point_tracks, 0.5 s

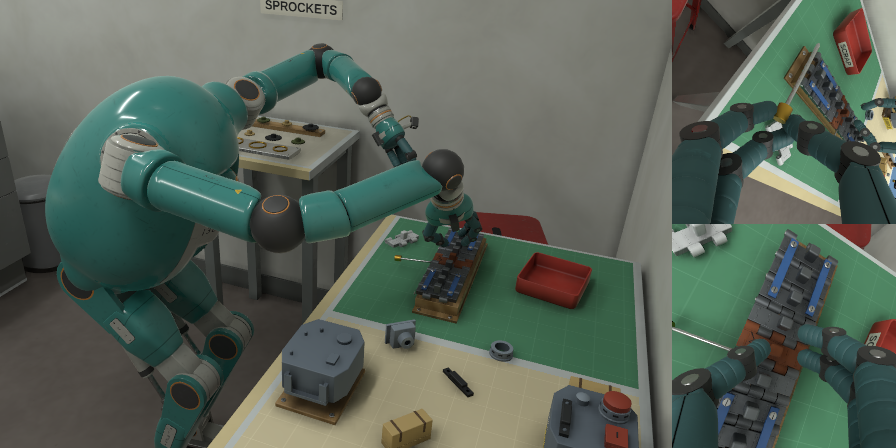R 240 30 1254, 24 52 82, 96 -28 -10, 22, tips 0 -20 145, 12 19 146, -12 19 146. L 185 -116 1463, 47 87 -13, 17 -24 -96, 0, tips 0 8 145, 12 -13 146, -12 2 144. Base. Camera 675, 2 -89 -45
0: (447.7, 205.4, 1.156)
1: (442.8, 240.5, 1.256)
2: (462.9, 234.8, 1.252)
3: (0.000, -0.020, 0.145)
4: (0.012, 0.019, 0.146)
5: (-0.012, 0.019, 0.146)
10: (388.5, 131.1, 1.479)
11: (414.3, 172.8, 1.454)
12: (411.9, 175.4, 1.473)
13: (0.000, 0.008, 0.145)
14: (0.012, -0.013, 0.146)
15: (-0.012, 0.002, 0.144)
base: (0.000, 0.000, 0.000)

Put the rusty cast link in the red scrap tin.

0: (444.9, 217.4, 1.167)
1: (440.7, 251.4, 1.267)
2: (460.6, 245.7, 1.263)
13: (0.000, -0.002, 0.140)
14: (0.012, 0.001, 0.140)
15: (-0.012, 0.007, 0.142)
